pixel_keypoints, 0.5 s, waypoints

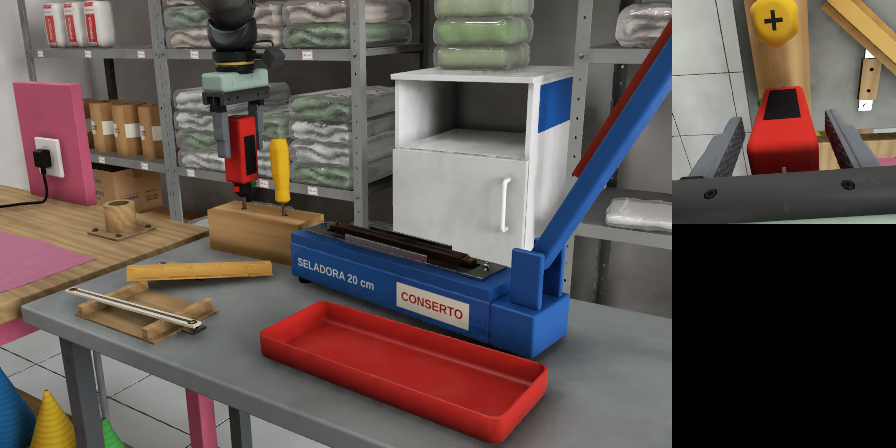R -156 -128 1095, 3 95 30, -55 26 -79, 70. Base. Camera 1169, -3 -96 -29

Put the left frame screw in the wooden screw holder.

R406189457433305455393313455 B500500500
